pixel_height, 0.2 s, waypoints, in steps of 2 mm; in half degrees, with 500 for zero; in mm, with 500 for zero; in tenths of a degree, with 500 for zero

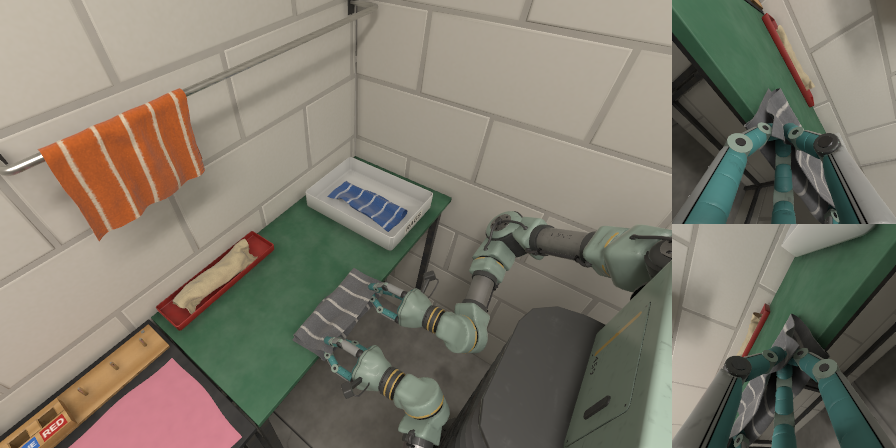R 76 781 519, -78 17 61, 13 99 -11, 0, tips 0 -8 148, 5 5 149, -6 4 148. L -34 783 378, -77 18 61, -14 -98 11, 1, tips 0 6 148, 7 -6 148, -8 -6 148. Base. Camera 1625, -2 72 70, 100 3 0

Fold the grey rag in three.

R374289423t500499495i498496492m503498493 L330343422500499500499t500500495i497503493m504503493 B500500500
